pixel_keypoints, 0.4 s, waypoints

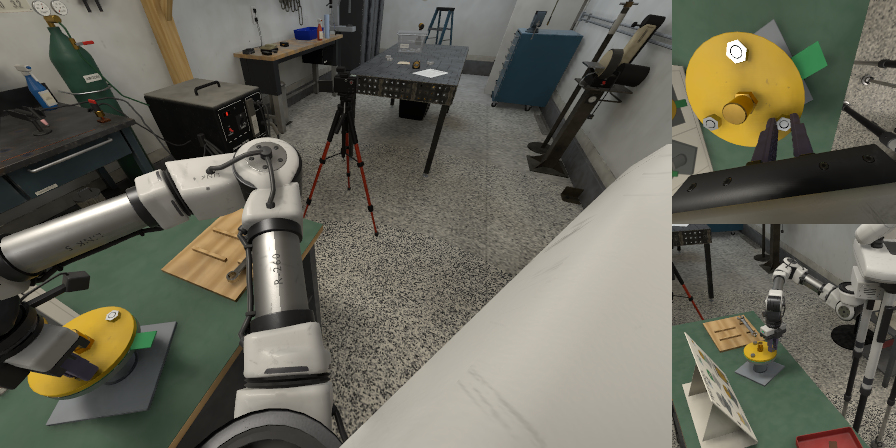R -409 232 400, 0 73 68, 99 11 -11, 19. Base. Camera 575, 0 -73 -68

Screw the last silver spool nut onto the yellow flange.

R178669500232709508257724491 B500500500
